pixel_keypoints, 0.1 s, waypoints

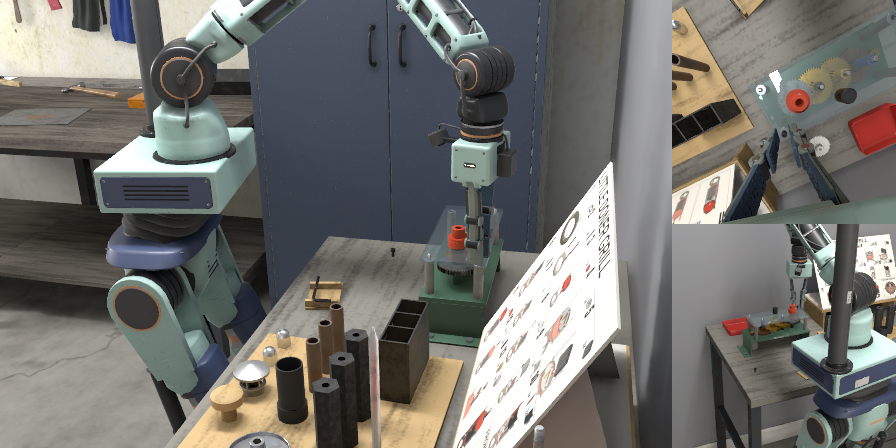R 225 38 1217, 5 92 39, 50 -36 79, 20. Base. Camera 672, -5 -92 -38

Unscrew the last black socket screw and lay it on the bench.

R644426500634540502648528498 B500500500
